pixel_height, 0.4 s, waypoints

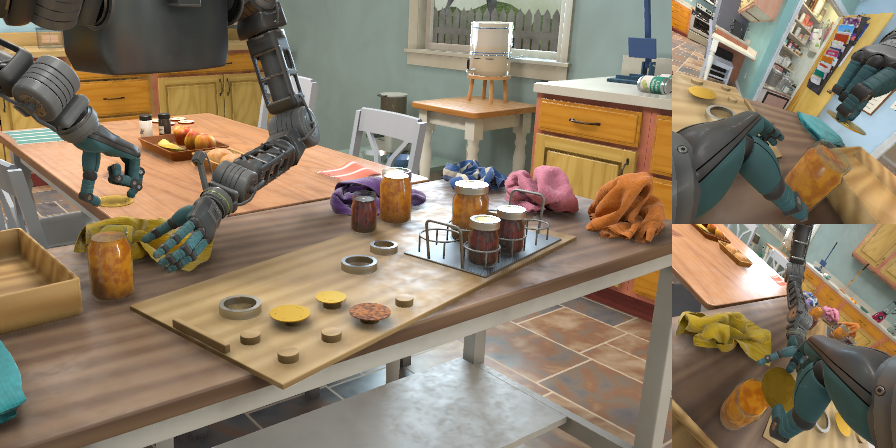R -366 323 1156, 0 100 0, 64 0 77, 34, tips 15 13 112, 15 80 114, 7 44 64, -10 42 58. L -315 417 1198, -81 45 -39, -43 2 90, 96, tips 15 9 124, 21 -102 125, 4 -102 125, -13 -103 121. Base. Camera 496, 0 30 95, 100 -1 0

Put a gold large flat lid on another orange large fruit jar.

R105200170501489500485t501504500i500497500m500500500r500499501 L154245079500500500499t500499501i500500500m500500500r500500500 B500500500
